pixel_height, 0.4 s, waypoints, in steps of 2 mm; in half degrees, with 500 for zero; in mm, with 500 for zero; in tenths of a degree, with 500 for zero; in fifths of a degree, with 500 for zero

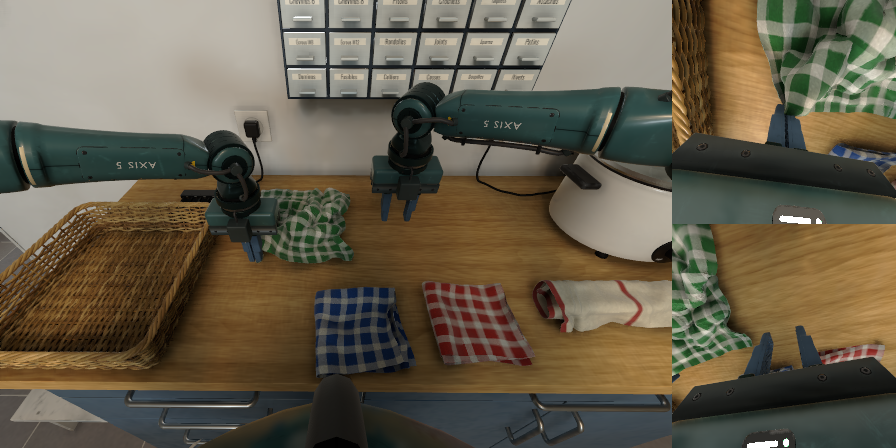R 117 357 426, 0 99 11, 100 0 -1, 33. L -156 410 369, 0 100 1, 100 0 0, 1. Base. Head 0 42. Camera 1357, 0 67 74, 100 0 0

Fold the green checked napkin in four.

R390217500493500500500 L240271473505501500499 B500500500
